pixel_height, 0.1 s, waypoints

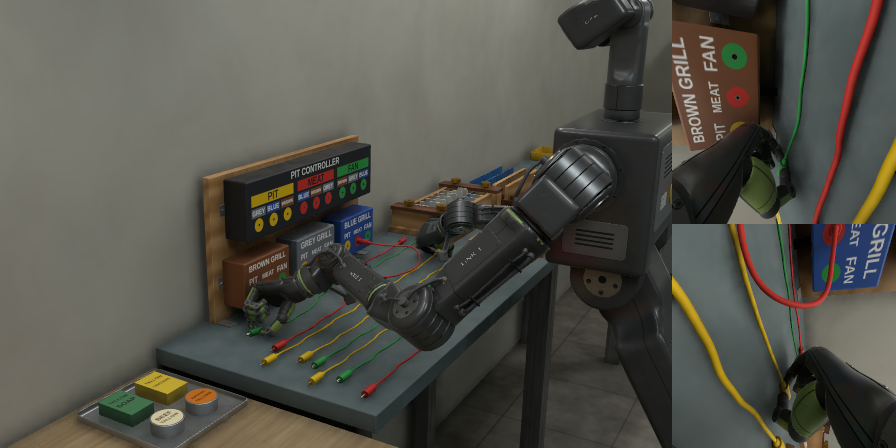R 268 652 1963, 35 71 61, -86 -1 51, 3, tips 18 34 105, 18 59 107, 6 44 73, -10 41 64, -21 40 58. L -164 652 1456, -53 70 -47, 67 2 -74, 2, tips 18 -34 105, 18 -59 107, 6 -43 72, -9 -40 65, -21 -39 58. Base. Camera 653, 0 28 96, 100 0 0

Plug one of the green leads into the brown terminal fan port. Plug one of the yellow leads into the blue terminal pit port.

R438254000500500500498t501508497i502491497m500500497r500500497l500500498 L254333001500500500498t501496499i501503498m500500497r500500497l500500498 B500500500
